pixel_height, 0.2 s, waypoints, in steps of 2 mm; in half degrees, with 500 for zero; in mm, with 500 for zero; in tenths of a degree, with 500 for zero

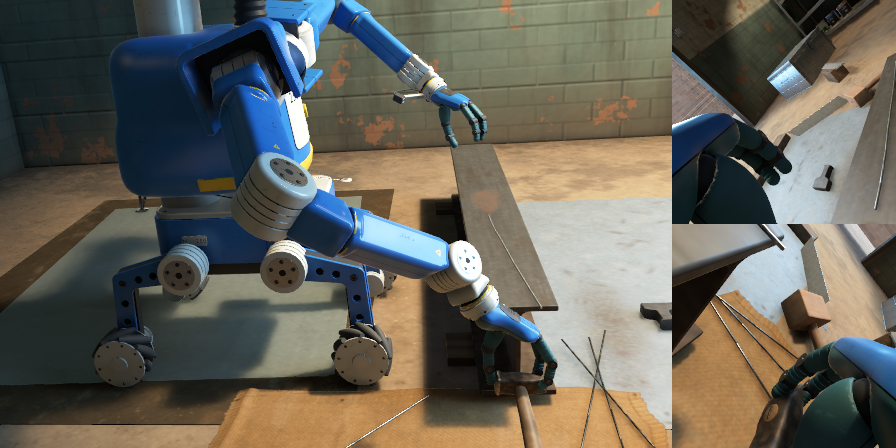R 244 660 1047, -5 100 -8, 99 4 -14, 58, tips 14 11 125, 25 79 125, -1 89 126. L 281 414 1718, 23 94 -24, -64 33 69, 59, tips 15 -10 124, 21 -84 125, 4 -84 125. Base. Camera 784, -3 33 94, 100 8 0

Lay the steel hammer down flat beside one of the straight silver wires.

R514400038499500500485t504533493i496483497m505485498 L464138185500500500499t500500500i500500500m500500500 B500500500
